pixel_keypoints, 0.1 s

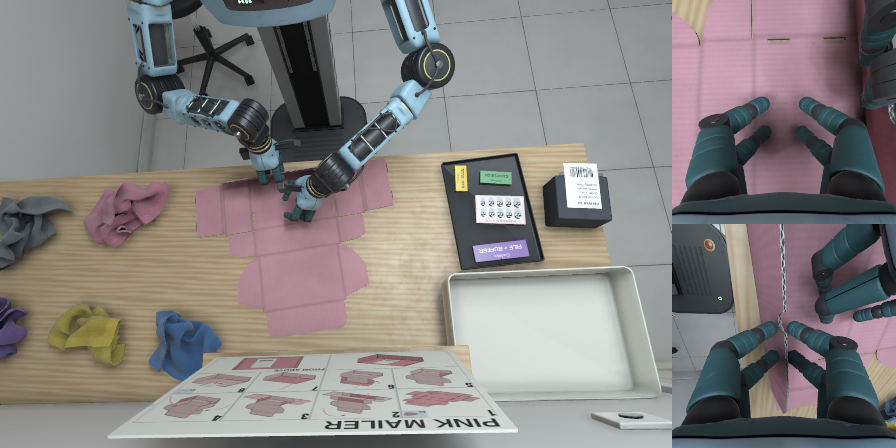R -161 -130 1022, 11 40 91, 10 91 -41, 9, tips 18 -14 131, 19 11 130, -19 10 130, -19 -13 130. L -112 -46 1029, -50 30 81, -11 -95 28, 30, tips 19 23 131, 19 -23 131, -19 -23 131, -19 21 131. Base. Camera 1793, -9 -27 -96

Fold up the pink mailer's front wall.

R425387502438417503438435500t500499500i500502501m500502501r500500500 L478448507457457508458488506t500500500i500499500m500500500r500508502 B500500500
